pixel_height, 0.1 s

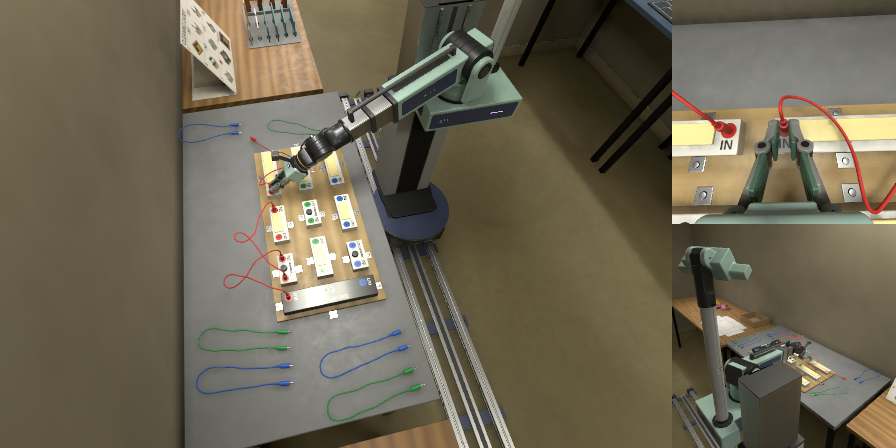R -215 1031 777, -71 68 -16, -22 0 98, 12. Base. Camera 1096, 0 86 52, 100 0 0

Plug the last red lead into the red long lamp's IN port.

R273188053501500498488
